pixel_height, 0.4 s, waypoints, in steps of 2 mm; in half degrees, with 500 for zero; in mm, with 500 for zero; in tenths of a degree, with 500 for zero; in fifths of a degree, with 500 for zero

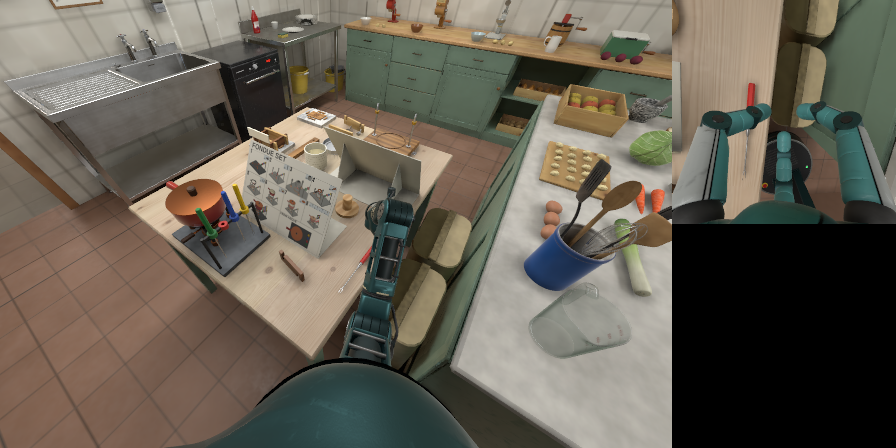R 162 613 486, 31 93 22, 57 0 -82, 36, tips 0 -27 152, 23 13 152, -23 13 152. Base. Head 9 49. Camera 1558, 0 75 66, 100 0 0

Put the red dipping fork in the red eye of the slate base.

R373234458472463529501t500500500i500500500m500500500
